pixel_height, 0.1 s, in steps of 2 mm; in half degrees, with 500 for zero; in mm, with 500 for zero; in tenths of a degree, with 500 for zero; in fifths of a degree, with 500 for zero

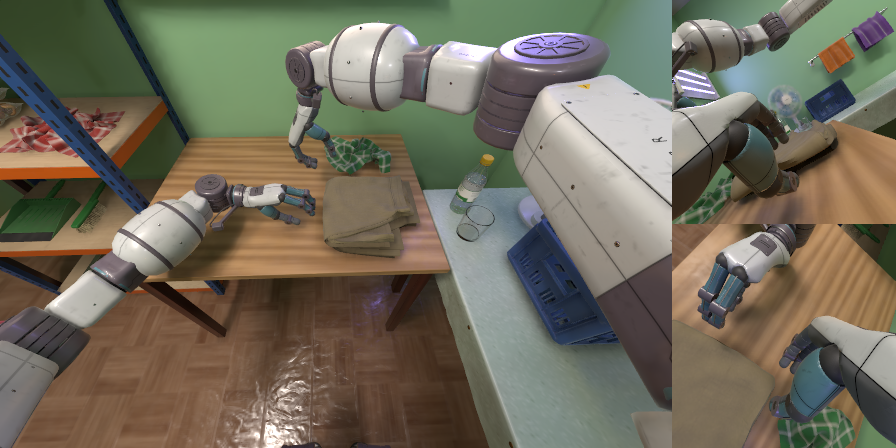R -44 458 626, 53 85 5, -85 53 1, 50, tips 21 23 153, 30 93 154, 6 93 155. L -101 546 466, 72 69 1, -69 72 0, 50, tips 21 -23 153, 30 -93 155, 6 -93 155. Base. Head 0 52. Camera 1384, 0 78 62, 100 0 0

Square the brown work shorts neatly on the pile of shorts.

R314162454498501489501t500500500i500500500m500500500 L301217419500500501501t500500500i500500500m500500500 B500500500
